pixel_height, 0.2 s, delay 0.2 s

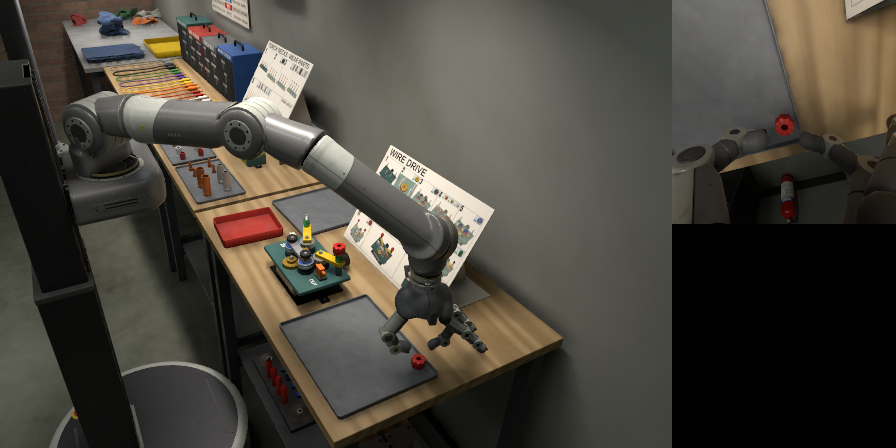R 181 807 825, 2 100 0, 99 -2 15, 36, tips 0 -31 158, 30 124 157, 0 29 160, -30 124 157. Base. Camera 863, 0 52 85, 100 -1 0

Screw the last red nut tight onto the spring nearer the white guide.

R418357029501494500501t500500500i500500500m500500500r500500500 B500500500
